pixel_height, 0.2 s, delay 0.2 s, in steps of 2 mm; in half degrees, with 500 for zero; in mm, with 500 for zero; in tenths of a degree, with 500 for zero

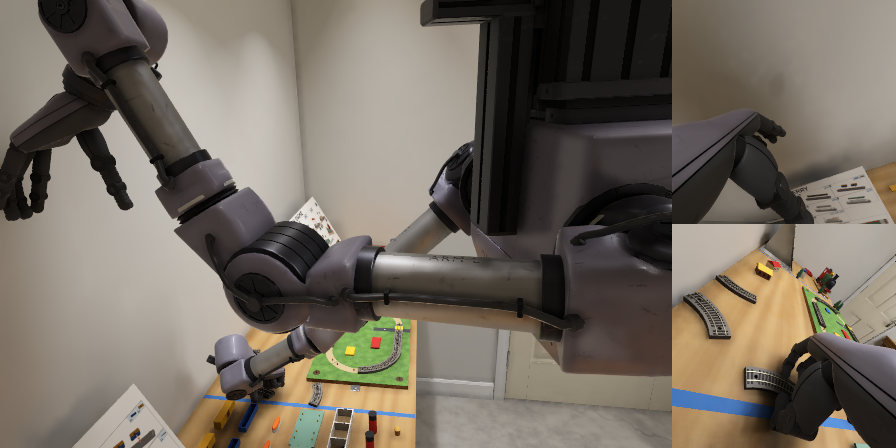R -221 749 916, 0 100 1, 50 -1 87, 10, tips 15 28 108, 22 62 109, 5 44 66, -12 41 58, -27 38 53. L -333 121 517, 0 100 0, 100 0 3, 96, tips 15 12 123, 26 -105 124, 5 -106 125, -16 -106 122, -40 -102 103. Base. Camera 1606, -2 30 95, 100 5 0

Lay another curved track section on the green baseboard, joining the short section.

R265389436500499500490t500503500i499497499m500501498r500500500l500500499 L076203742 B500500500
